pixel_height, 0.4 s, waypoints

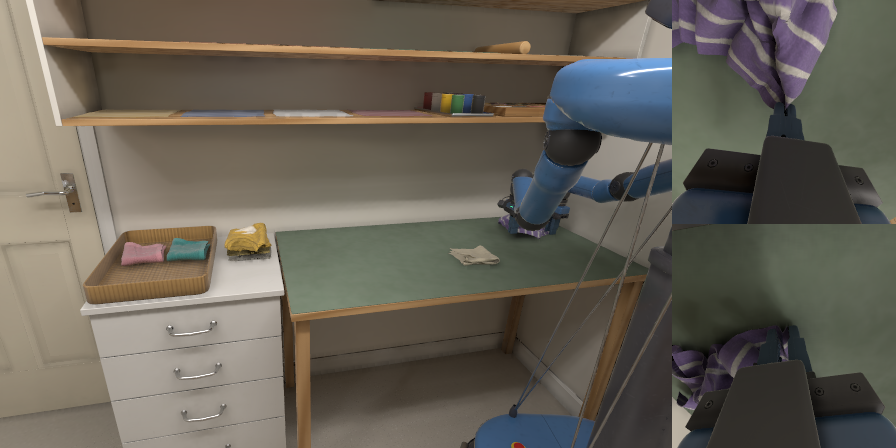R 942 607 1530, 0 100 2, 28 2 -96, 15. L 743 578 1459, 4 100 6, 23 5 -97, 2. Base. Camera 620, 1 36 93, 100 -2 0

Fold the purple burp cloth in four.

R549230011500500500494 L512229041500500500498 B500500500
